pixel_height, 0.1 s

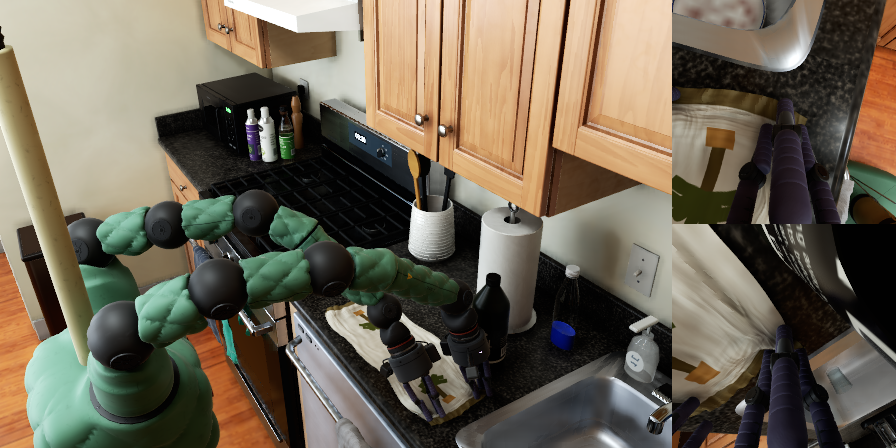R 274 1009 1018, 27 95 -18, 88 -16 45, 18. L 160 1006 957, 41 80 -44, -37 -30 -88, 23. Camera 1027, -3 49 87, 100 5 0

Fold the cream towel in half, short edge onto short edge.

R481391012500499500494 L433414013500501501490
